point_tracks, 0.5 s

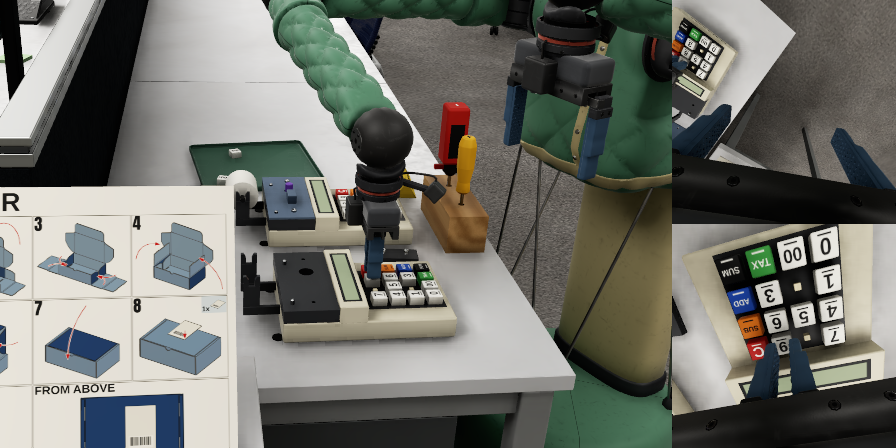R 56 65 1371, -5 90 43, 14 43 -89, 13. L 248 -86 1049, -5 90 43, 55 38 -74, 110. Base. Camera 711, 5 -90 -43
0: (377.0, 193.8, 1.319)
1: (369.8, 260.8, 1.386)
2: (373.7, 271.0, 1.356)
10: (563.8, 48.4, 0.997)
11: (589.8, 168.6, 1.001)
12: (509.2, 132.5, 1.097)
base: (0.000, 0.000, 0.000)

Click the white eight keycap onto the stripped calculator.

0: (352.9, 139.1, 1.350)
1: (346.2, 204.6, 1.425)
2: (350.4, 218.9, 1.378)
10: (564.8, 45.9, 0.998)
11: (590.7, 166.0, 1.001)
12: (510.1, 130.2, 1.098)
